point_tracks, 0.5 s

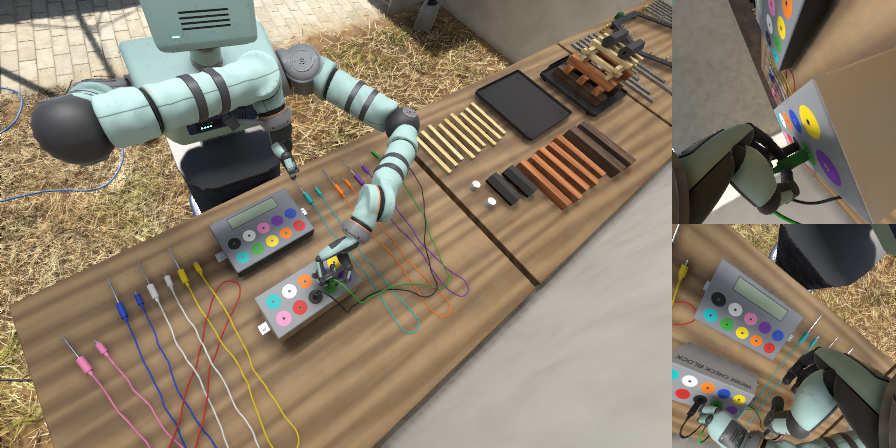R -87 -94 661, 39 92 3, -7 -1 100, 11, tips 14 23 91, 15 56 92, 5 37 63. L -8 136 662, 4 100 5, 99 -4 16, 2, tips 14 -29 89, 15 -48 91, 5 -38 53. Base. Camera 1584, 14 -46 -88
0: (271.4, 125.9, 0.657)
1: (293.4, 177.6, 0.645)
2: (294.3, 179.6, 0.676)
3: (0.014, 0.023, 0.091)
4: (0.015, 0.056, 0.092)
5: (0.005, 0.037, 0.063)
10: (329.2, 230.7, 0.656)
11: (336.2, 286.6, 0.664)
12: (326.2, 287.4, 0.660)
13: (0.014, -0.029, 0.089)
14: (0.015, -0.048, 0.091)
15: (0.005, -0.038, 0.053)
base: (0.000, 0.000, 0.000)

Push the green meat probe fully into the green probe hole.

0: (271.4, 126.1, 0.656)
1: (293.5, 177.8, 0.645)
2: (294.3, 179.7, 0.676)
3: (0.014, 0.023, 0.090)
4: (0.014, 0.056, 0.092)
10: (328.1, 234.5, 0.668)
11: (334.6, 289.2, 0.677)
12: (325.4, 290.0, 0.674)
13: (0.018, -0.051, 0.075)
14: (0.021, -0.027, 0.075)
